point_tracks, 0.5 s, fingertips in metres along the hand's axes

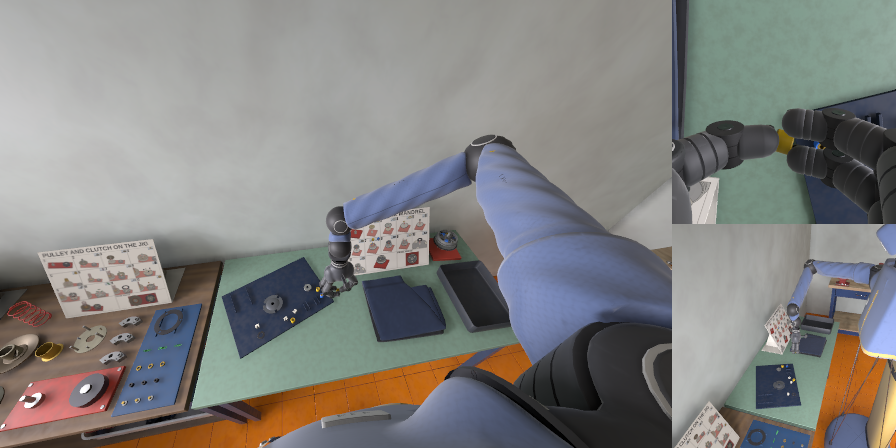R 10 275 910, -1 76 64, -96 17 -21, 3, tips 0 -15 159, 15 8 158, -15 13 161. Base. Camera 1734, 0 -72 -69
0: (338.1, 272.3, 0.832)
1: (340.3, 290.0, 0.912)
2: (334.8, 291.3, 0.907)
3 thumb: (0.000, -0.015, 0.159)
4 index: (0.015, 0.008, 0.158)
5 middle: (-0.015, 0.013, 0.161)
base: (0.000, 0.000, 0.000)

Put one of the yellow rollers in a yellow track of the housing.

0: (369.9, 259.8, 0.850)
1: (369.0, 279.1, 0.927)
2: (364.7, 280.4, 0.921)
3 thumb: (0.000, -0.012, 0.157)
4 index: (0.015, 0.008, 0.159)
5 middle: (-0.015, 0.007, 0.158)
